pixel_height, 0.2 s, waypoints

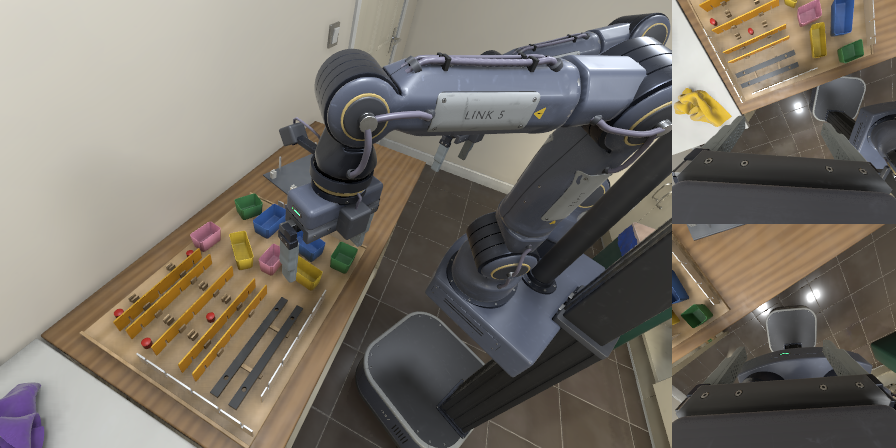R 365 411 700, 0 100 0, 79 0 62, 110. L 36 341 285, 0 100 0, 78 0 62, 110. Base. Camera 695, 10 70 71, 99 -15 0

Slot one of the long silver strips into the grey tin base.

R449159284500500500500 L325253354500500500500 B490515446
